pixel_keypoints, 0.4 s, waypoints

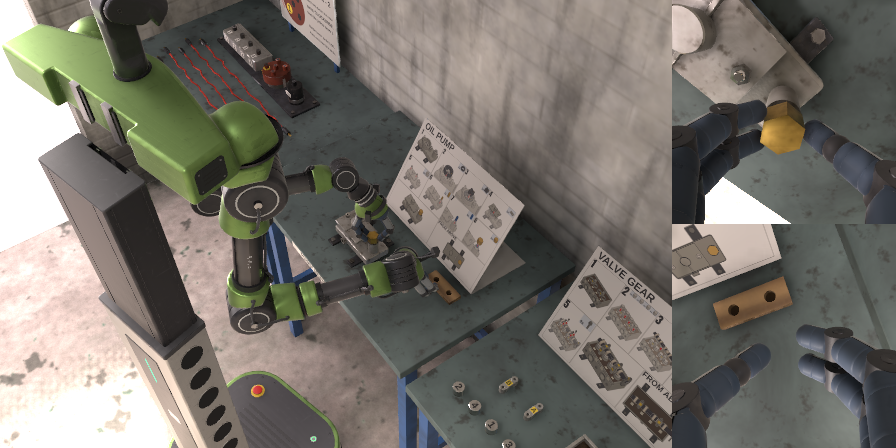R 232 147 1898, 49 40 78, 31 75 -59, 18, tips 0 -18 145, 12 17 147, -12 17 146. L 103 32 2067, 7 66 75, 95 17 -25, 25, tips 0 22 145, 12 -20 147, -12 -20 146. Base. Camera 2517, -8 -66 -75

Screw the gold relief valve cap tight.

R570559500585573501593595499i500500500m500500500 L534472500541521498531511502t500495499i500506499m500504499 B500500500
